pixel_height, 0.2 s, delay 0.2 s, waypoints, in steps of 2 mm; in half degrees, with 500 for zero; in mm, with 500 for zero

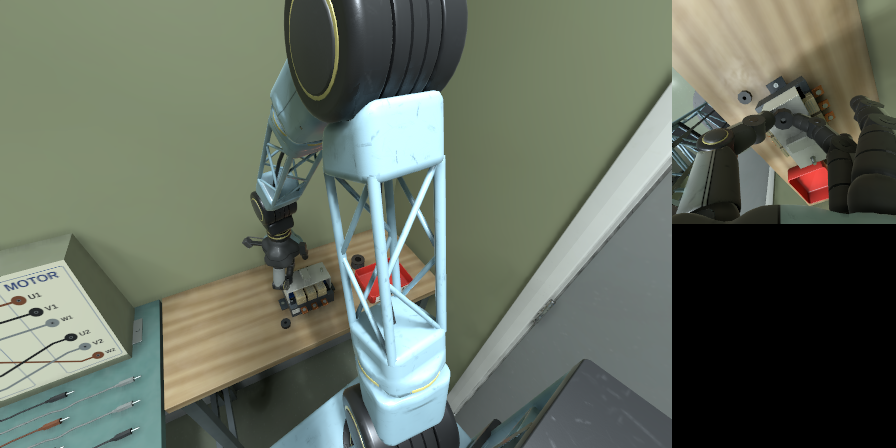R -142 676 531, 0 100 2, 15 -2 99, 21, tips 0 -24 175, 30 95 176, 0 20 177, -30 94 176. Camera 1648, 0 66 75, 100 0 0

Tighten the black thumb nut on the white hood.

R287276487500553500486t500528487i500500500m500456475r500500500
